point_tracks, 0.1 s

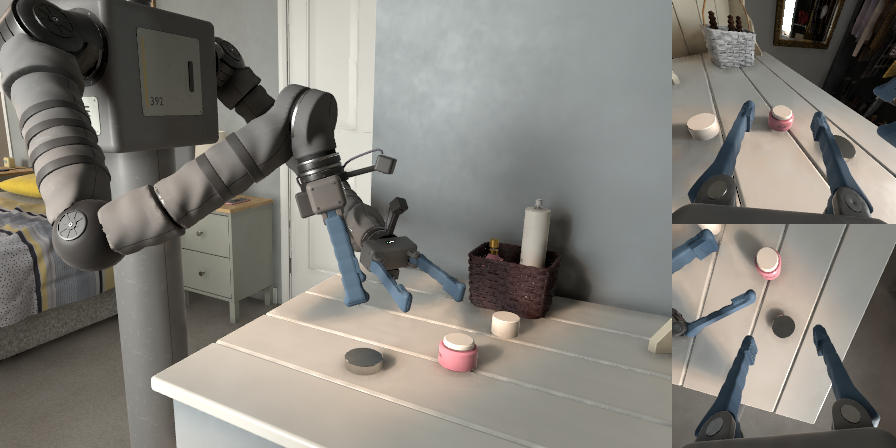R 27 88 720, 28 95 13, -2 14 -99, 90. L 155 115 798, 42 43 -80, -90 9 -42, 90. Camera 1120, 1 -97 -23
0: (330.4, 204.9, 0.704)
1: (352.9, 273.6, 0.774)
2: (354.3, 293.5, 0.665)
10: (392.8, 257.8, 0.895)
11: (401.8, 298.9, 0.775)
12: (457.1, 288.8, 0.821)

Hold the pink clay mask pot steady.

0: (330.7, 204.3, 0.703)
1: (353.0, 273.2, 0.773)
2: (354.5, 293.1, 0.664)
10: (392.9, 257.0, 0.895)
11: (401.6, 298.0, 0.776)
12: (457.1, 288.0, 0.822)
